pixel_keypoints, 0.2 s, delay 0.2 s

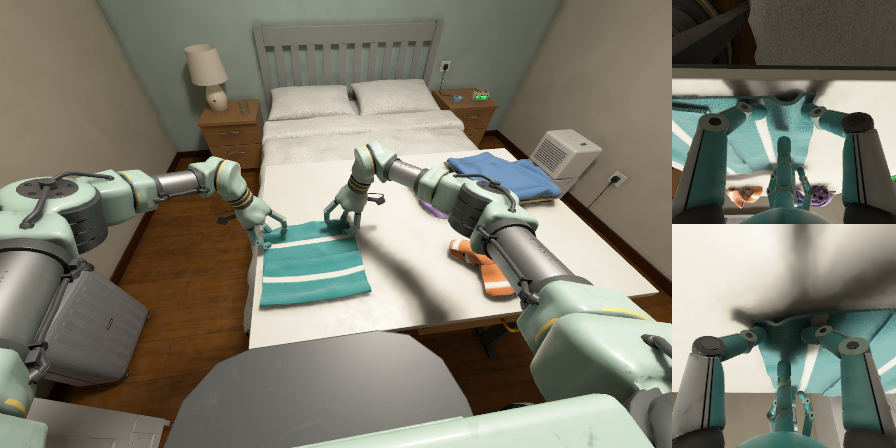R 12 -1 779, -31 66 68, -35 59 -73, 46, tips 0 -32 146, 26 16 146, -26 16 147. L -191 33 749, 30 60 74, -60 -49 64, 46, tips 0 31 146, 26 -16 146, -27 -15 146. Base. Head -8 48. Camera 1431, 0 -67 -75

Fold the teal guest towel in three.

R518459499507494492501508505t500507501i494496501m507496500 L413480497431511493439525503t500493500i496504500m506503500 B500500500 E500500
